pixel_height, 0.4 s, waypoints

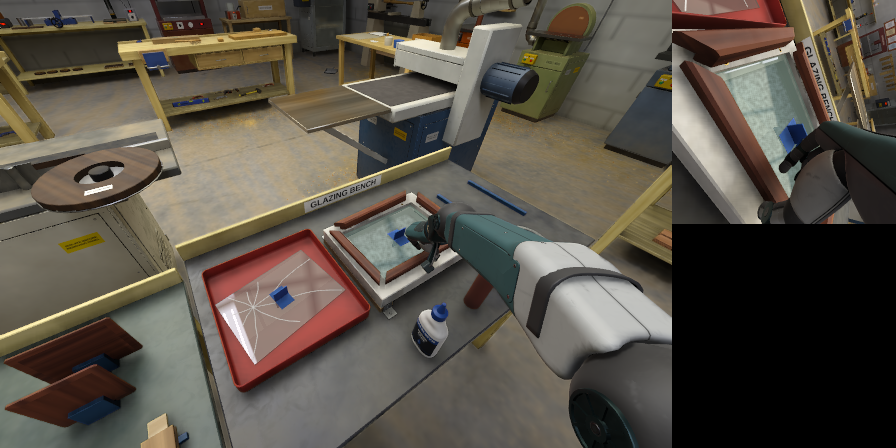R 241 540 471, 43 89 11, -52 15 84, 25, tips 15 19 124, 15 74 125, 6 44 74. Base. Head 59 43. Camera 622, 0 68 73, 100 0 0

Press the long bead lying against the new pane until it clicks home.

R418243091517497499499t500500500i500500500m501500499 B500500499
